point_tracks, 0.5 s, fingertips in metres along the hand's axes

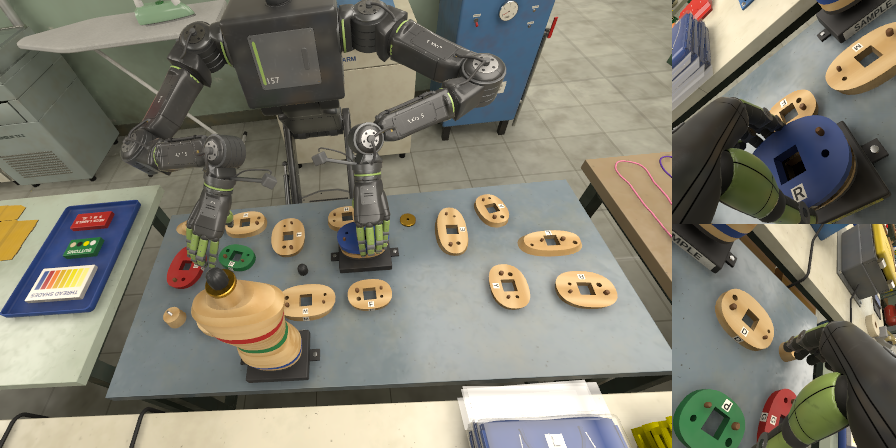R -269 45 784, -18 54 82, -23 79 -57, 96, tips 15 -11 123, 21 104 125, 4 104 126, -13 105 122, -28 101 104. L 66 24 799, 9 62 78, -3 -78 62, 82, tips 16 0 126, 21 -97 127, 4 -96 126, -13 -94 122, -27 -95 107. Base. Camera 738, -11 -61 -78
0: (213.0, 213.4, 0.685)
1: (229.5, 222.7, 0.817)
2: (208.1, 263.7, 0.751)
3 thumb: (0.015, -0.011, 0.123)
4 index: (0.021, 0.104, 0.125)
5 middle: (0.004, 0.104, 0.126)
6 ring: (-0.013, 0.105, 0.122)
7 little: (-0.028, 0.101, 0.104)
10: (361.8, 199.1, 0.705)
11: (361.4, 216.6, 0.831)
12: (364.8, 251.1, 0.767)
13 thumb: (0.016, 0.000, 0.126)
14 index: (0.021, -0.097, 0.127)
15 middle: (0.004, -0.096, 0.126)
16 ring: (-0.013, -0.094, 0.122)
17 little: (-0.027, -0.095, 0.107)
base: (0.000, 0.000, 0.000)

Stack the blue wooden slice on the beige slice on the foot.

0: (213.1, 213.6, 0.685)
1: (229.5, 222.8, 0.817)
2: (208.1, 263.9, 0.751)
3 thumb: (0.014, -0.012, 0.123)
5 middle: (0.004, 0.105, 0.126)
7 little: (-0.028, 0.103, 0.103)
10: (362.3, 204.1, 0.718)
11: (362.0, 222.7, 0.839)
12: (365.0, 252.1, 0.785)
13 thumb: (0.016, -0.029, 0.126)
14 index: (0.020, -0.080, 0.129)
15 middle: (0.005, -0.085, 0.125)
16 ring: (-0.013, -0.094, 0.123)
17 little: (-0.027, -0.096, 0.106)
